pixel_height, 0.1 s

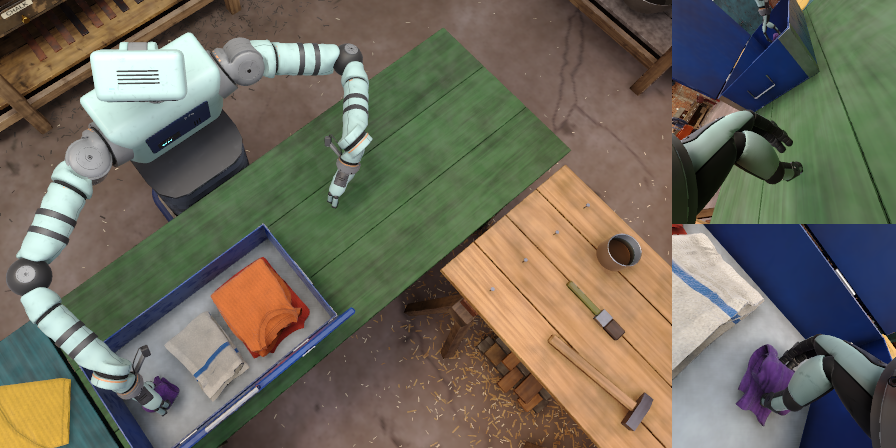R -437 1435 -8, -7 99 9, 63 12 -77, 44, tips 13 11 105, 18 67 105, 3 68 105. L 28 1398 542, 0 100 0, 36 0 93, 24, tips 13 -21 104, 18 -58 106, 3 -58 105. Base. Camera 1470, 2 95 31, 100 -2 0

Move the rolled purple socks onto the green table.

R157392036507501506497t500504499i500497500m500498500 L335195073500500500499t500500500i500500500m500500500 B500500500
